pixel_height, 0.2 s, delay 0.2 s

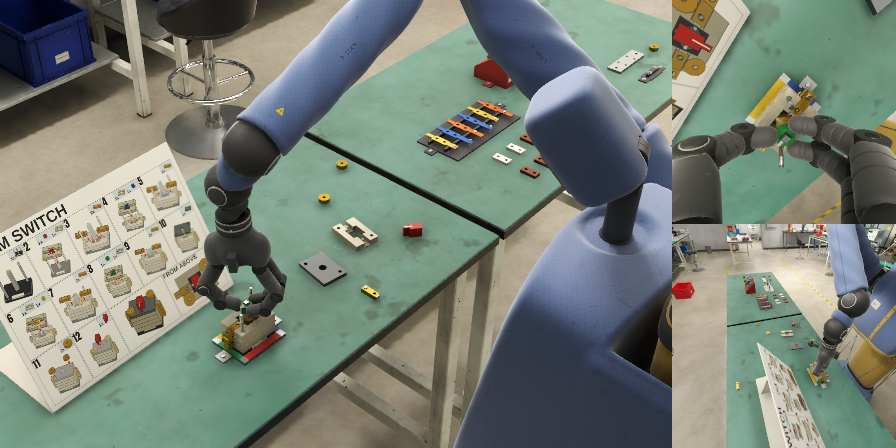R -160 1160 1241, 5 100 -2, 99 -5 -9, 9, tips 0 -18 158, 15 14 160, -15 14 160. Base. Camera 1236, 0 62 79, 100 0 0

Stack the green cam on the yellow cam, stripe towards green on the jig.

R245312065500500500491t500504498i500495498m500495498 B500500500
